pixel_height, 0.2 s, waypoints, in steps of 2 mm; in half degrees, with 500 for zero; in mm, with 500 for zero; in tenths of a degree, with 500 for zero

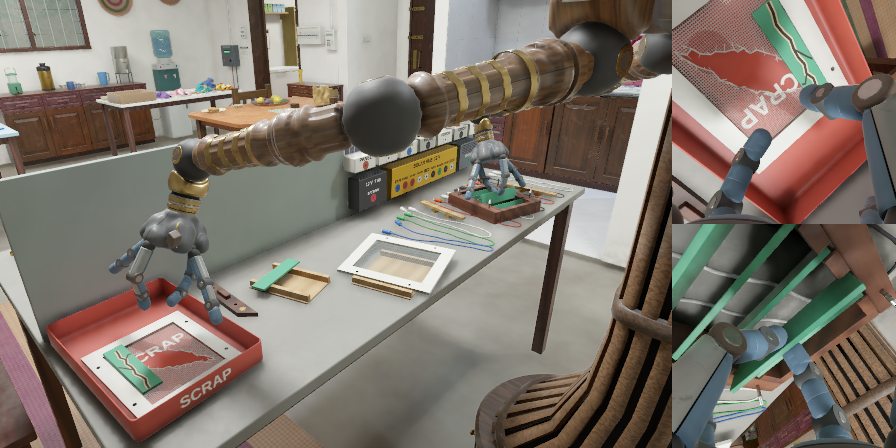R 550 529 1491, 21 90 -37, 42 -43 -80, 2, tips 0 -10 179, 125 0 173, 0 12 178, -133 0 169. L -359 474 753, -29 90 -32, -44 -42 -79, 44, tips 0 32 179, 146 0 158, 0 -31 179, -146 0 158. Base. Camera 1397, -1 39 92, 100 3 0

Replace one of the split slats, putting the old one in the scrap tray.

R497192430500500501498t500504497i500500500m500494497r500500500 L184286461515473501511t500505500i499500500m500494501r500500500 B500500500
